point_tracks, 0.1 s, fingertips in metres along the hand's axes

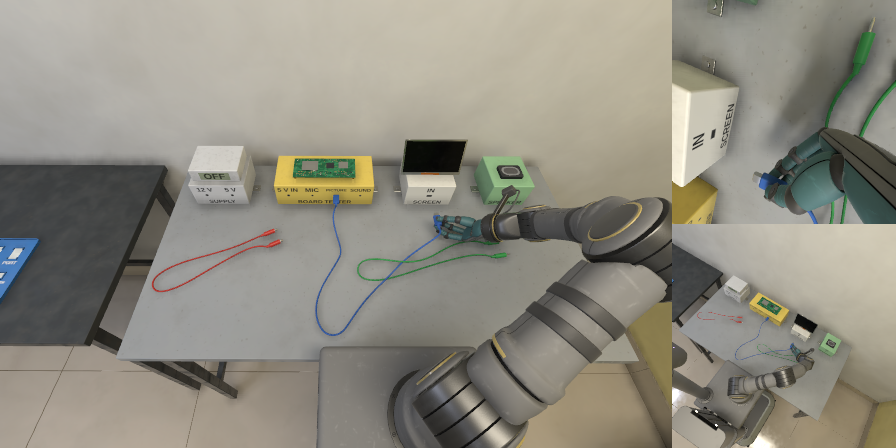R 262 -5 802, -87 -30 39, 16 58 80, 5, tips 13 29 104, 18 45 106, 3 47 105. Base. Head 0 54. Camera 708, 0 -59 -81
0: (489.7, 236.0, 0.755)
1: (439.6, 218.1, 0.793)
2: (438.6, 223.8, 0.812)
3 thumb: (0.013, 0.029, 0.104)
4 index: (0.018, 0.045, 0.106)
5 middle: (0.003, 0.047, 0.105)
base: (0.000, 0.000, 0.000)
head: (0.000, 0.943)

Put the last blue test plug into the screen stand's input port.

0: (483.5, 228.4, 0.790)
1: (436.1, 211.1, 0.825)
2: (434.9, 216.1, 0.841)
3 thumb: (0.015, 0.042, 0.100)
4 index: (0.017, 0.036, 0.102)
5 middle: (0.003, 0.043, 0.103)
